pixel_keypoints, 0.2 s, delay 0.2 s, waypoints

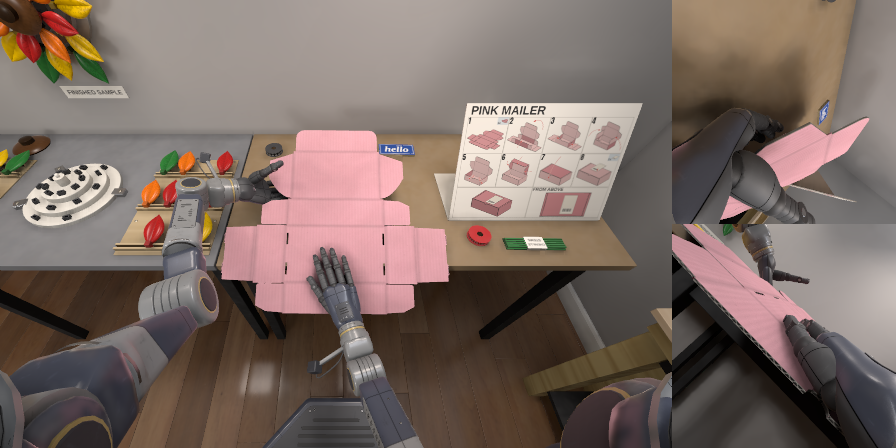R -13 162 760, -12 -23 97, -31 -91 -26, 29, tips 55 104 74, 27 143 97, 4 153 102, -18 145 97, -39 121 88. L -129 -135 766, 92 -38 -11, -20 -20 -96, 96, tips 15 12 123, 21 -106 124, 4 -107 125, -13 -107 122, -28 -104 102. Base. Head 0 52. Camera 1432, 0 -61 -79

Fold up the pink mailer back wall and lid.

R499614467497611469491584485t500500501i500501499m501500500r500499501l500502497 L411450499443410501457434501t500500500i500500500m500500500 B500500500 E504499
